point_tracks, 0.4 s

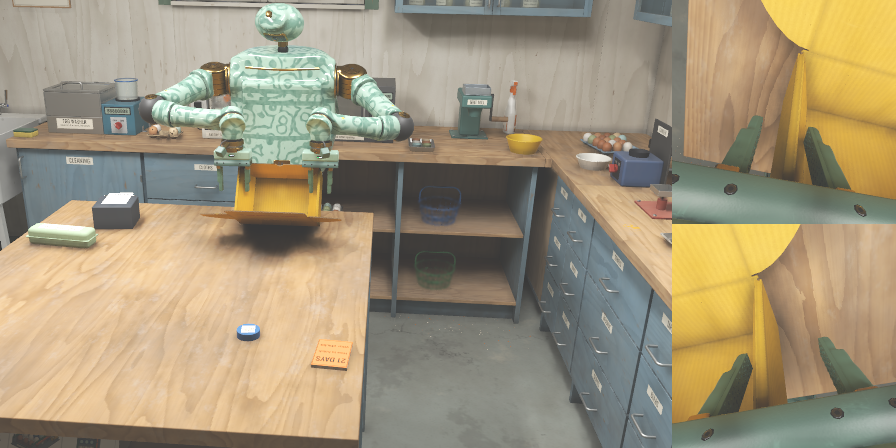R -320 -116 2130, -1 95 33, -100 -3 5, 71. L -49 -109 2115, -2 95 31, -100 -3 4, 45. Base. Camera 764, 2 -94 -35
0: (231.9, 148.7, 2.091)
1: (247.7, 186.5, 2.128)
2: (219.0, 185.7, 2.132)
10: (319.6, 150.3, 2.079)
11: (308.9, 187.8, 2.117)
12: (329.6, 188.4, 2.114)
base: (0.000, 0.000, 0.000)

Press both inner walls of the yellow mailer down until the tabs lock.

0: (225.6, 139.7, 2.100)
1: (246.5, 177.5, 2.129)
2: (209.4, 177.6, 2.136)
10: (328.5, 140.2, 2.092)
11: (316.2, 177.8, 2.122)
12: (336.7, 179.1, 2.120)
